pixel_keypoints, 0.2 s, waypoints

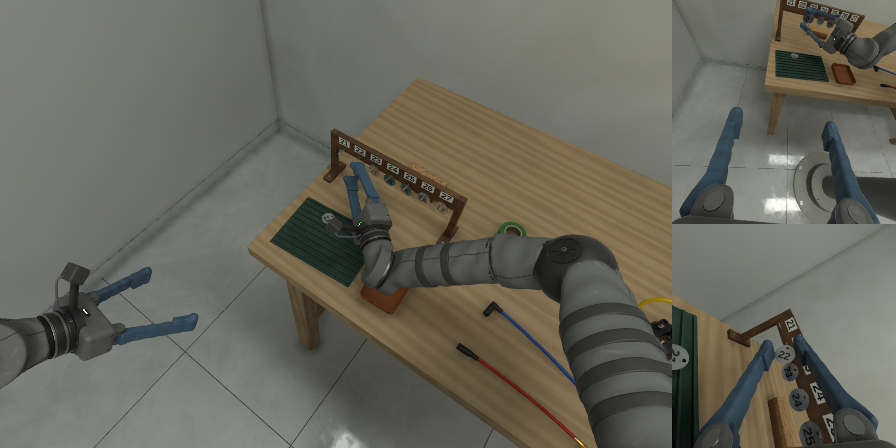R 43 -112 929, -21 -81 54, 31 -58 -75, 31. L -301 132 721, 54 -13 83, 75 52 -40, 124. Camera 829, 0 -56 -83

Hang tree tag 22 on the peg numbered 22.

R529486502514433499520414505 L262642500
